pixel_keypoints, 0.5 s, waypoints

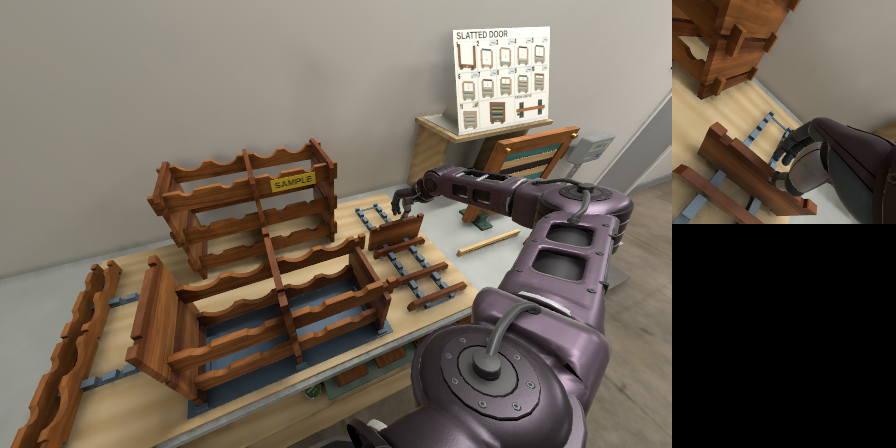R 197 -29 742, 0 74 67, -37 -62 69, 15, tips 13 25 104, 20 53 106, 5 53 105, -8 34 56, -18 33 50. Base. Head -42 42. Camera 1419, 0 -74 -67

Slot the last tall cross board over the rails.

R567450537564504530556490537t500500500i500500500m500500500r500500500l500500500 B500500500
